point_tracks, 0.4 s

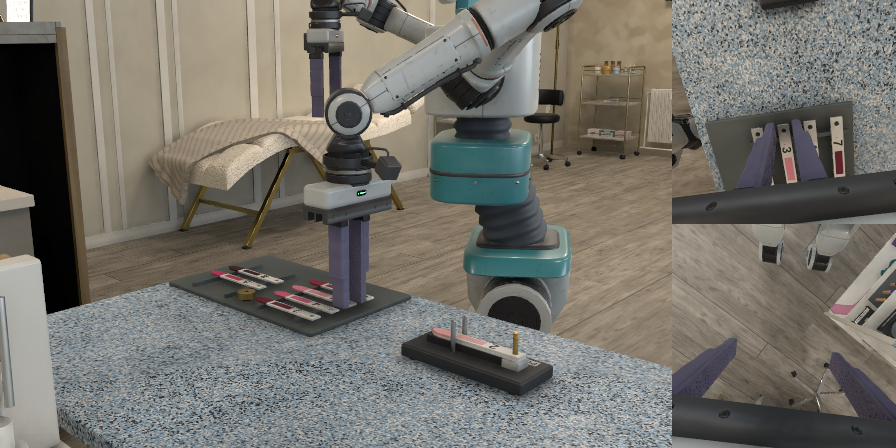R -19 -248 1680, 1 97 23, -26 23 -94, 128. L 19 102 1106, 1 97 24, -70 18 -69, 23. Camera 387, -1 -97 -23
0: (325.2, 50.3, 1.652)
1: (334.9, 104.5, 1.750)
2: (316.5, 110.8, 1.611)
10: (347.7, 212.1, 1.077)
11: (337.7, 298.5, 1.091)
12: (358.6, 291.3, 1.121)

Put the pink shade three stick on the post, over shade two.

0: (325.2, 50.3, 1.652)
1: (335.0, 104.5, 1.749)
2: (316.5, 110.8, 1.611)
10: (347.5, 213.7, 1.078)
11: (340.3, 299.2, 1.096)
12: (355.8, 293.8, 1.118)
